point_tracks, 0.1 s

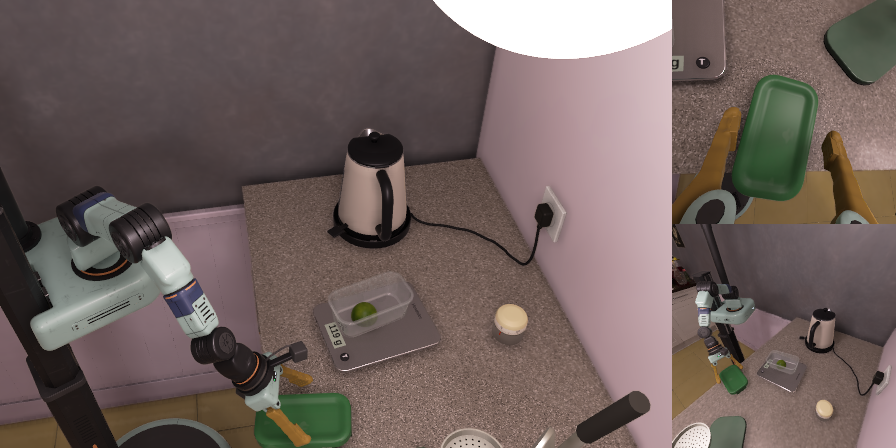R -59 319 1145, 58 59 57, 0 69 -72, 100. Camera 1080, 0 -72 -70
0: (256.1, 375.8, 1.077)
1: (302.2, 377.8, 1.188)
2: (299.4, 439.9, 1.102)

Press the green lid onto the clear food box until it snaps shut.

0: (257.0, 376.2, 1.078)
1: (302.9, 378.2, 1.190)
2: (300.2, 440.2, 1.104)
